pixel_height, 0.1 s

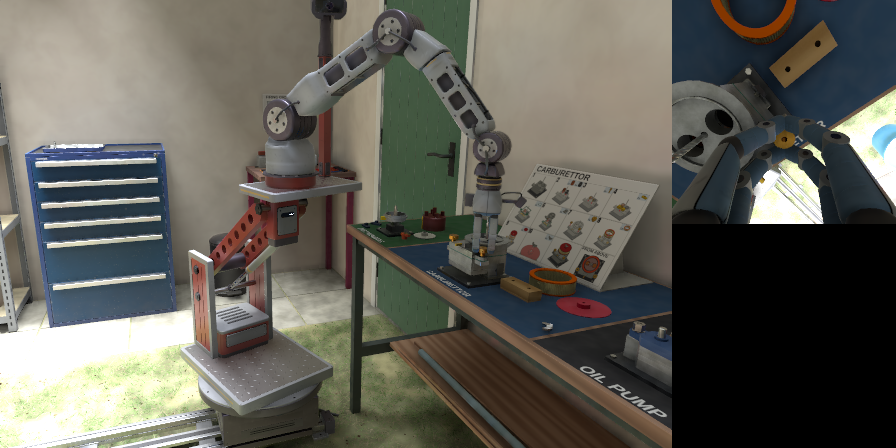R 377 368 1217, 0 100 0, -28 0 -96, 0, tips 19 -4 146, 18 6 146, -18 5 146, -18 -4 146. Base. Camera 473, 0 25 97, 100 -1 0

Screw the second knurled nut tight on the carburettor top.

R482246105500563499501t500521487i500469480m500470481r500531480 B500500500
